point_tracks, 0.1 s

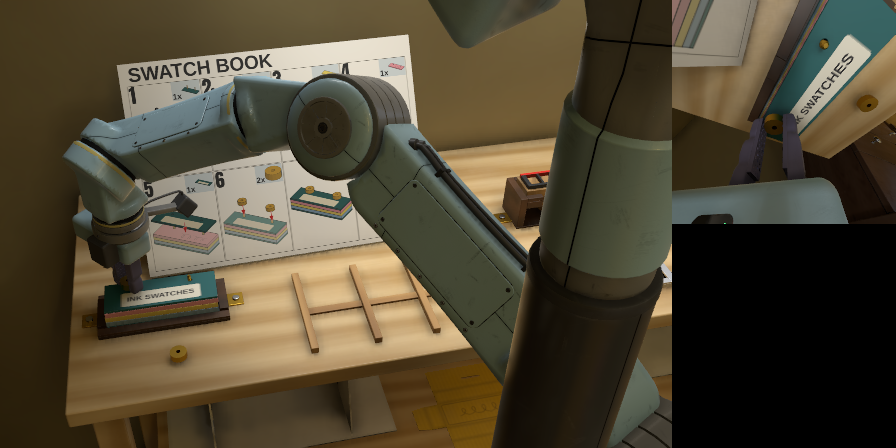R -270 77 1052, -1 79 62, 80 38 -47, 20. Base. Camera 763, 0 -79 -62
0: (116.8, 208.7, 0.978)
1: (121.7, 274.6, 1.062)
2: (141.8, 286.9, 1.043)
base: (0.000, 0.000, 0.000)

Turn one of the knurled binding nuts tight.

0: (113.0, 210.2, 0.976)
1: (125.2, 275.5, 1.061)
2: (131.3, 289.1, 1.040)
